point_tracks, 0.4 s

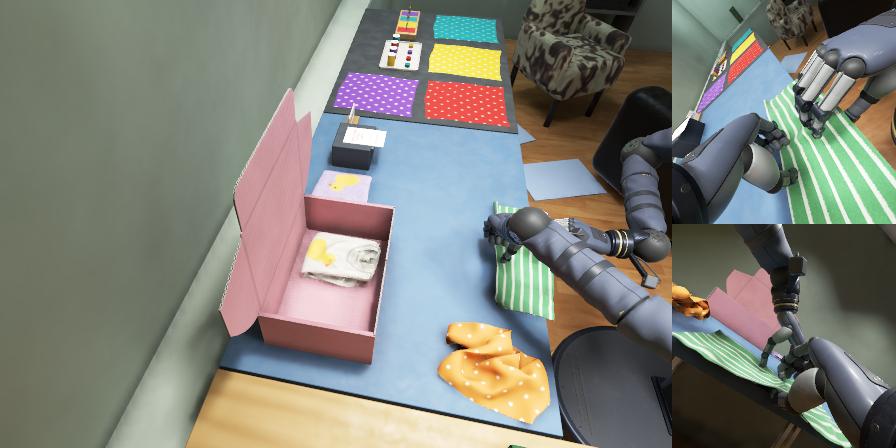R 477 67 970, -75 36 55, -64 -59 -49, 27, tips 15 24 124, 21 67 125, 4 66 126, -13 68 121, -27 74 110. L 396 60 989, 0 67 74, -20 73 -65, 36, tips 15 -21 124, 21 -72 125, 4 -73 125, -13 -73 122, -27 -75 109. Base. Camera 1588, -1 -68 -73
0: (597.9, 234.3, 0.904)
1: (544.9, 257.6, 0.982)
2: (536.8, 246.2, 0.959)
3: (0.015, 0.024, 0.124)
4: (0.021, 0.067, 0.125)
5: (0.004, 0.066, 0.126)
6: (-0.013, 0.068, 0.121)
7: (-0.027, 0.074, 0.110)
10: (519.4, 213.8, 0.900)
11: (503.7, 258.0, 0.971)
12: (502.2, 239.6, 1.008)
13: (0.015, -0.021, 0.124)
14: (0.021, -0.072, 0.125)
15: (0.004, -0.073, 0.125)
16: (-0.013, -0.073, 0.122)
17: (-0.027, -0.075, 0.109)
base: (0.000, 0.000, 0.000)

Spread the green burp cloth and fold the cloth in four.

0: (598.9, 235.7, 0.908)
1: (544.9, 257.2, 0.982)
2: (539.2, 249.3, 0.966)
3: (0.015, 0.031, 0.124)
4: (0.021, 0.060, 0.125)
5: (0.004, 0.056, 0.126)
6: (-0.013, 0.060, 0.121)
7: (-0.027, 0.066, 0.110)
10: (519.3, 213.8, 0.900)
11: (503.6, 258.0, 0.971)
12: (502.2, 239.6, 1.008)
14: (0.021, -0.073, 0.125)
base: (0.000, 0.000, 0.001)
